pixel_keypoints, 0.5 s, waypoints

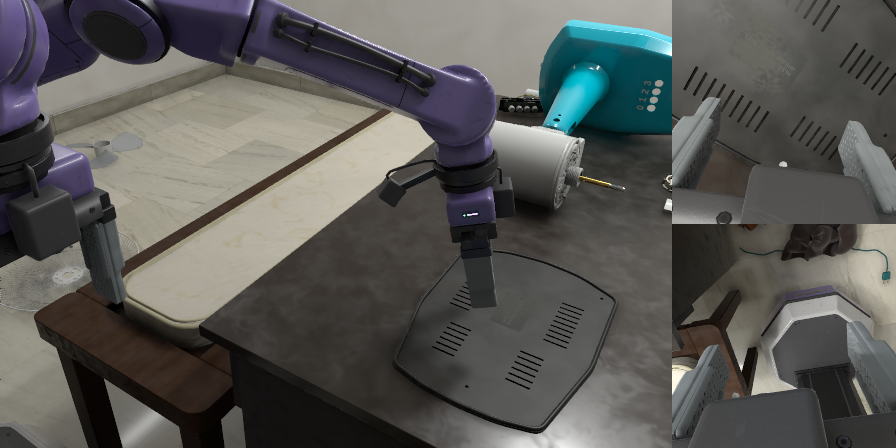R -211 70 424, -1 85 52, -55 43 -72, 94. L 176 56 700, 24 85 47, -18 52 -84, 94. Camera 489, 1 -85 -52

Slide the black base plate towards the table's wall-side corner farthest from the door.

R168424501 L602379471617557472617480476
